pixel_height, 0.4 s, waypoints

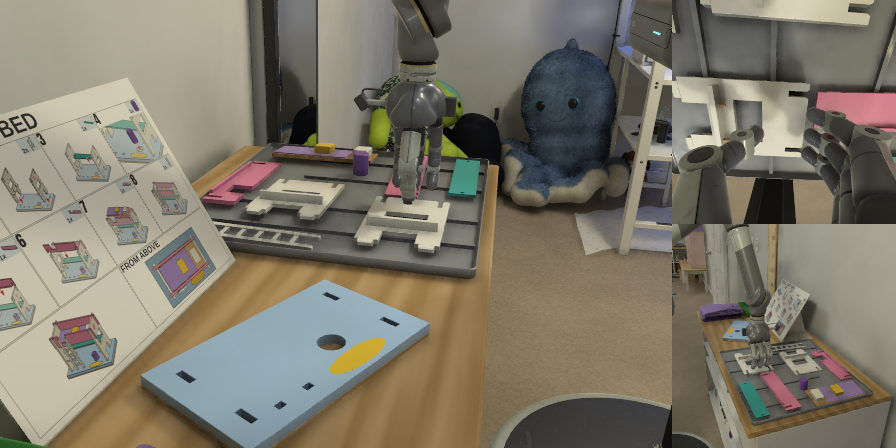R 134 367 1059, 0 100 0, 24 0 97, 53, tips 0 -39 175, 30 37 178, 0 37 178, -30 37 178. Base. Camera 429, 0 39 92, 100 -1 0

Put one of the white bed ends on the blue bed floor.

R410193043500500500501t500500500i500500500m500500500r500500500
